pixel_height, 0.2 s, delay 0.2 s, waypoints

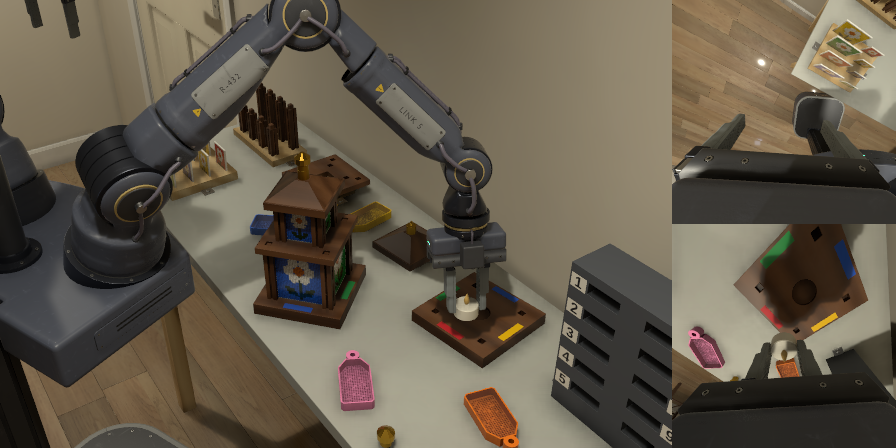R 173 791 954, 3 98 -20, 99 -1 12, 36. L -598 551 1584, 0 100 0, 81 0 -58, 110. Base. Camera 885, -2 56 83, 100 4 0

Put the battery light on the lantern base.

R478287074500500501496 L054025334500500500500 B501499501
